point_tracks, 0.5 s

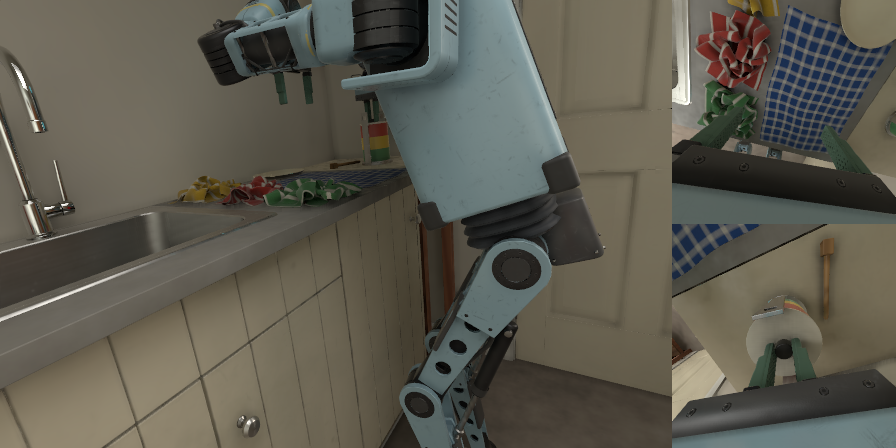R 140 -399 1330, 12 96 25, -74 -8 67, 23. L -107 -340 957, 12 96 26, 50 -29 82, 110. Base. Camera 1064, -12 -96 -26
0: (368.7, 84.7, 1.300)
1: (376.4, 117.4, 1.315)
2: (367.4, 118.8, 1.344)
10: (289.1, 50.9, 0.925)
11: (309.1, 98.7, 1.010)
12: (281.0, 98.4, 0.904)
base: (0.000, 0.000, 0.000)

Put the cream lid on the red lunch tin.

0: (368.7, 85.5, 1.301)
1: (375.4, 118.3, 1.319)
2: (368.5, 119.4, 1.341)
10: (289.2, 50.9, 0.925)
11: (309.1, 98.7, 1.010)
12: (281.0, 98.4, 0.903)
